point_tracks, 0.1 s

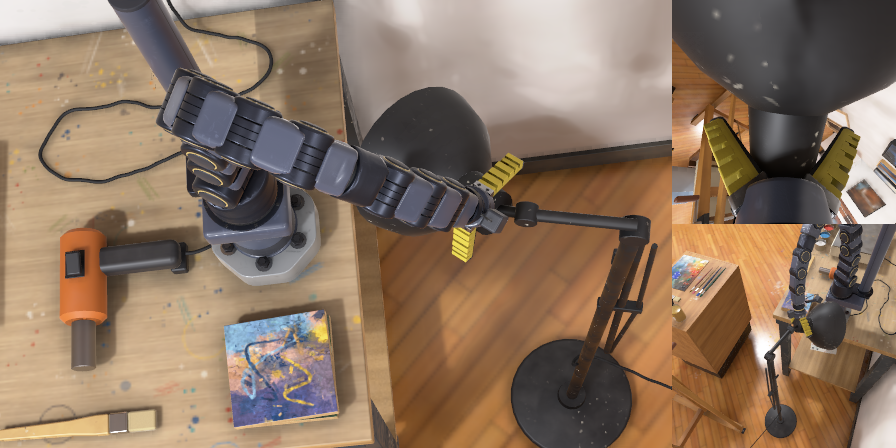R 194 -20 1378, 43 2 90, 46 -86 -21, 88. Camera 2437, -13 -33 -94
0: (458.0, 204.4, 1.270)
1: (468.8, 244.3, 1.389)
2: (510.8, 169.8, 1.367)

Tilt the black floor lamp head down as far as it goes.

0: (454.4, 204.1, 1.257)
1: (465.4, 244.5, 1.376)
2: (507.7, 169.1, 1.354)
